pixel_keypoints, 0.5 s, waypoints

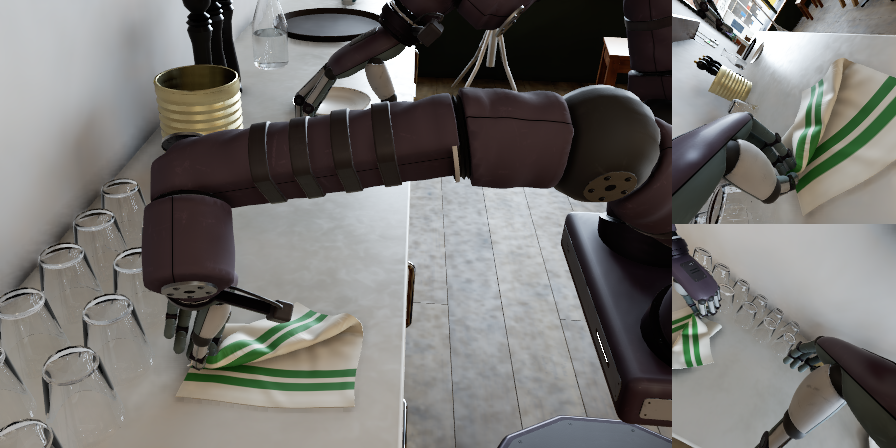R 28 -120 908, 0 86 52, -99 -5 10, 114, tips 15 -24 137, 21 109 141, 4 109 141, -13 110 136, -28 111 118. L -157 151 773, -25 81 52, -10 52 -85, 0, tips 15 -32 140, 21 -46 142, 4 -43 141, -13 -43 136, -27 -45 121. Camera 554, 0 -86 -52

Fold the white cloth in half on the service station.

R521240500568372500471366500 L382571500360711483372668516t500513499i500482499m500479500r500478500l500479500
